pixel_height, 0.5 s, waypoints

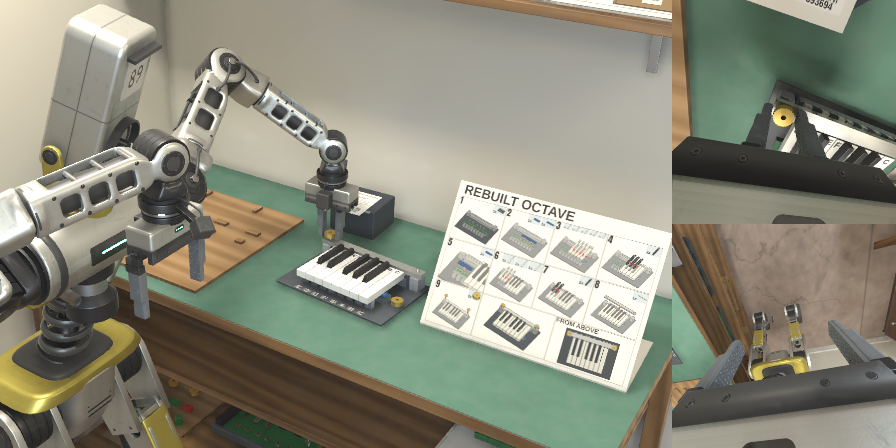R -223 692 1132, 0 100 0, -52 0 -86, 110. L 8 967 1844, -1 100 0, 88 1 -47, 31. Base. Camera 1033, 1 46 89, 100 -2 0

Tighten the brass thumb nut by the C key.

R169289341 L330231066500369499500
